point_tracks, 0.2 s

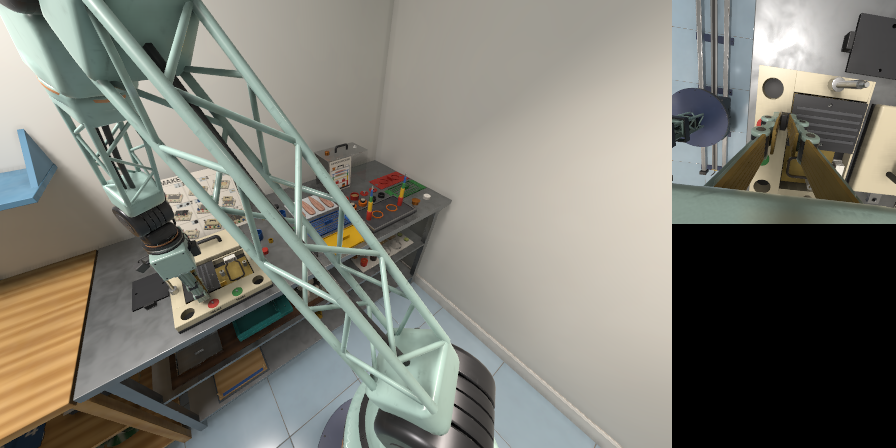R -454 231 753, 0 76 65, -57 -54 62, 17. Base. Camera 743, 0 -76 -64
0: (184.4, 269.5, 0.675)
1: (201.1, 295.9, 0.742)
2: (199.0, 287.7, 0.765)
base: (0.000, 0.000, 0.000)

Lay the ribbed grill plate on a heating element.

0: (184.4, 269.7, 0.675)
1: (201.4, 296.8, 0.739)
2: (198.8, 286.9, 0.768)
